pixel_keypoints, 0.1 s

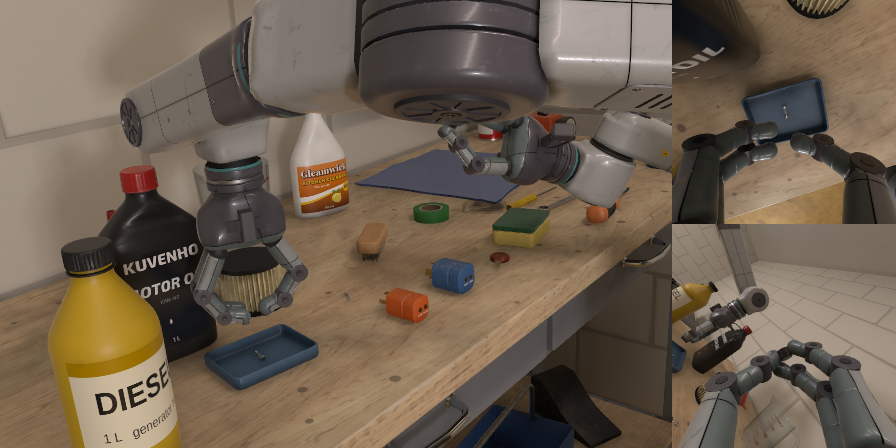R 146 -124 904, -91 -24 -34, 15 -95 27, 0, tips 0 -11 145, 12 12 146, -12 -6 141. L -90 102 792, 9 95 31, 94 -18 28, 11, tips 0 15 129, 12 -14 131, -12 -14 131. Camera 1298, -9 -95 -31

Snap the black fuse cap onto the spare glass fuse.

R691392501t500518491i500474486m500495497 L405510508435656508403666507i500499500m500499500
